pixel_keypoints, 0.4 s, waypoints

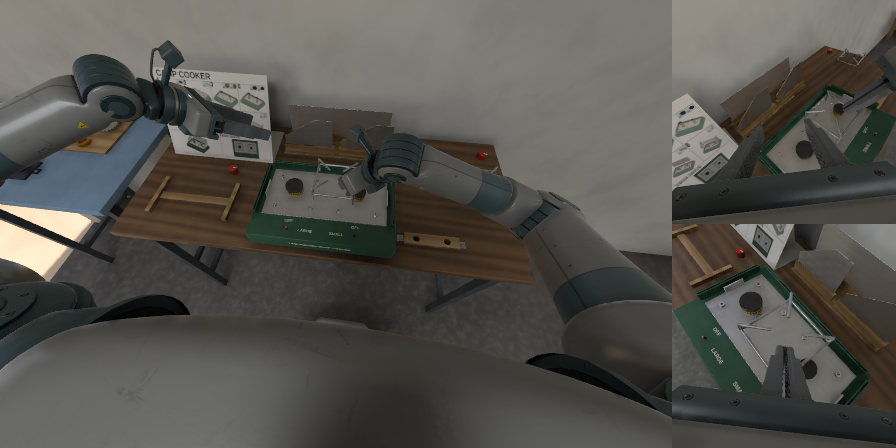R 25 -114 650, -34 1 94, 80 -52 30, 5. L -197 -239 560, 57 -13 81, 67 64 -37, 69. Base. Head 8 60. Camera 692, 0 -50 -87

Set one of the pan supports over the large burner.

R478417522464434519469430515 L369334500429367499410341500 B500500500
